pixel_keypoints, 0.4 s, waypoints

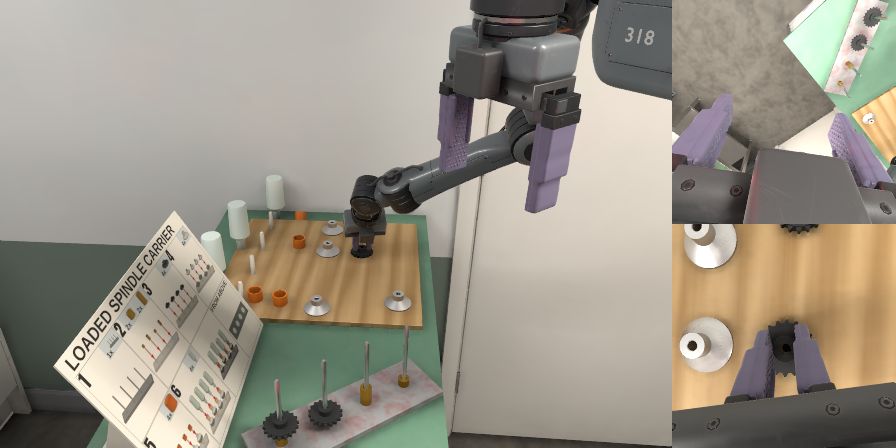R 64 47 1380, -3 53 85, 100 -6 8, 22. L 141 -44 499, 2 88 47, -54 -39 74, 94. Base. Camera 738, -1 -88 -47

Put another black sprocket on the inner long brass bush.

R529464462518507465532506465 B500500500
